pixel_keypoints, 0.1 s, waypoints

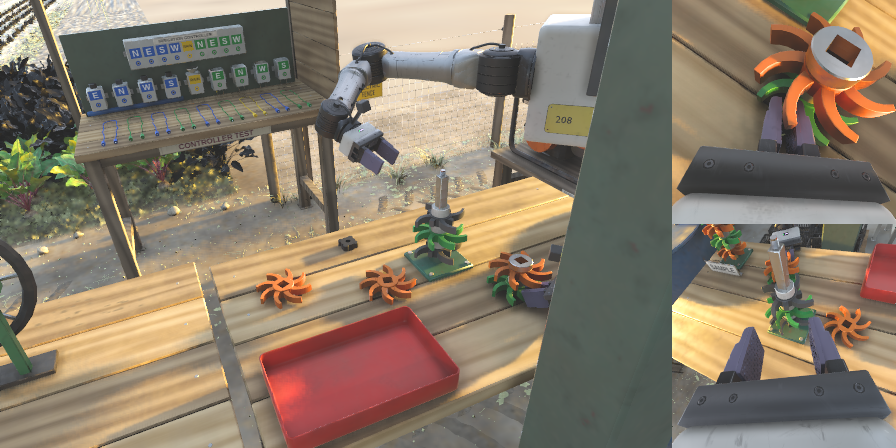R 114 -148 1108, 72 63 -30, -64 43 -63, 52. L 407 149 983, -63 18 75, 63 -44 64, 9. Base. Camera 1491, -7 -85 -52

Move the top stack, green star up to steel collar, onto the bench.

R510361500 L753599499695601496692609502 B500500500
